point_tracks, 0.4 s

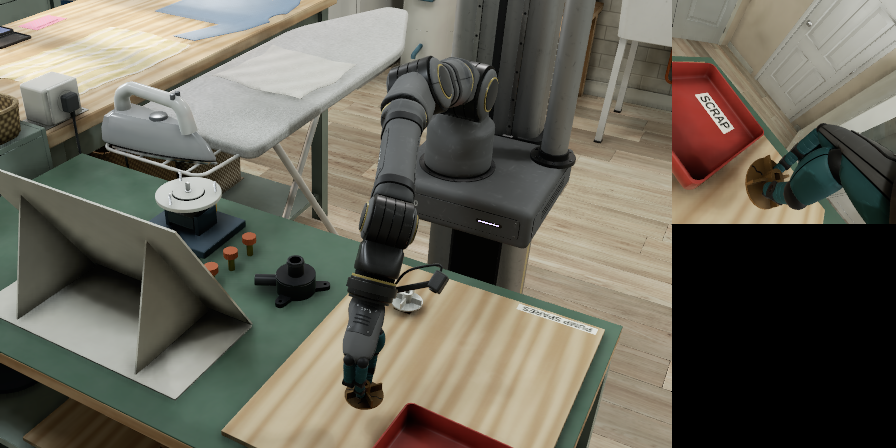R 35 212 1019, -1 84 54, -41 49 -77, 6, tips 13 24 105, 13 48 106, 6 37 55. Base. Camera 811, 1 -85 -53
0: (364.1, 313.2, 0.955)
1: (365.3, 378.6, 1.029)
2: (357.6, 391.6, 1.009)
3: (0.013, 0.024, 0.105)
4: (0.013, 0.048, 0.106)
5: (0.006, 0.037, 0.055)
base: (0.000, 0.000, 0.000)

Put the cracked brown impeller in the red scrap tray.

0: (364.6, 313.4, 0.954)
1: (364.8, 380.3, 1.026)
2: (359.0, 390.2, 1.011)
3: (0.013, 0.031, 0.103)
4: (0.014, 0.042, 0.104)
base: (0.000, 0.083, 0.001)
